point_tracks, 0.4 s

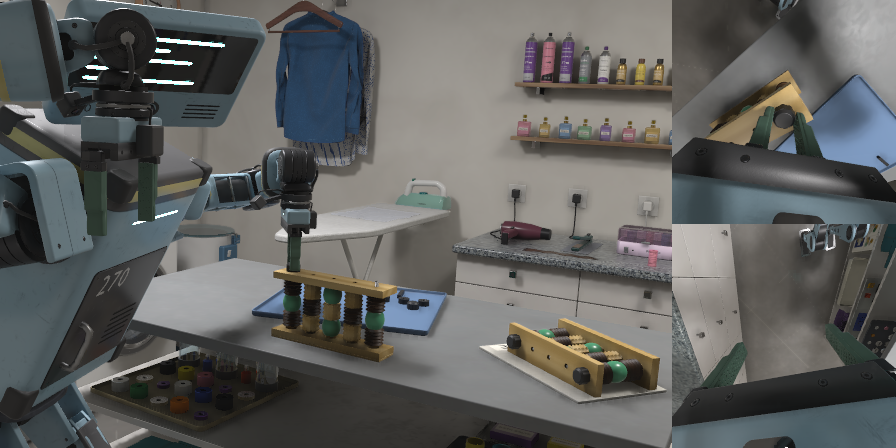R -257 -7 910, -4 99 15, 22 -14 96, 110. L -91 84 1617, -4 99 15, -20 -16 97, 29. Base. Camera 1338, 4 -99 -15
0: (122.5, 116.6, 0.891)
1: (93.8, 224.6, 0.847)
2: (147.4, 210.2, 0.973)
10: (294.3, 206.7, 1.599)
11: (290.9, 259.8, 1.641)
12: (294.1, 264.6, 1.594)
base: (0.000, 0.000, 0.000)

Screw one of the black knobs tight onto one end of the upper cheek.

0: (122.4, 116.9, 0.891)
1: (93.6, 225.0, 0.847)
2: (147.2, 210.5, 0.973)
10: (294.3, 206.3, 1.599)
11: (290.5, 258.8, 1.647)
12: (294.6, 264.8, 1.587)
